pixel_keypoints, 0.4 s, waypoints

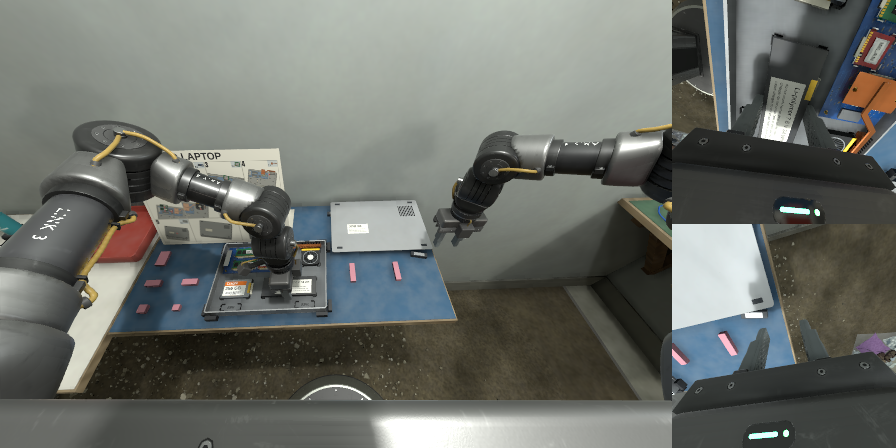R 319 52 676, 0 64 77, 100 -3 2, 43. L -132 171 655, 0 64 77, -4 -77 64, 55. Base. Head 0 50. Camera 642, 0 -64 -77

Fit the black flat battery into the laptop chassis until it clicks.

R625483500 L445557509454574502451606514 B500500500 E500500
